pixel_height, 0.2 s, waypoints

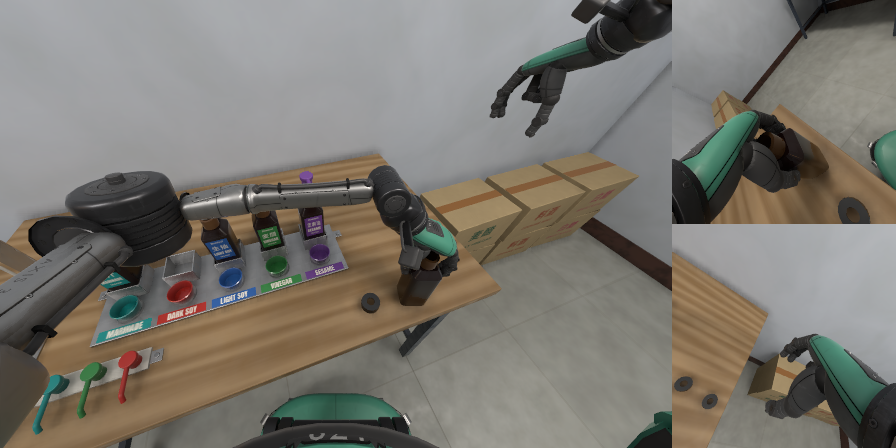R 353 186 451, -1 100 0, -21 0 98, 72, tips 15 3 124, 24 90 126, 6 90 126, -10 40 66, -21 39 59. L 180 405 244, 0 100 0, -100 0 1, 53, tips 15 -12 124, 24 -80 125, 6 -80 125, -10 -40 63, -21 -39 57. Base. Head 0 41. Camera 516, 0 74 68, 100 0 0

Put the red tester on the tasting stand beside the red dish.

R514119330500500500501t500500500i500500500m500500500r500501500l501500500 L423268116500499500486t501476496i499514498m500513497r500500496l501500498 B500500499
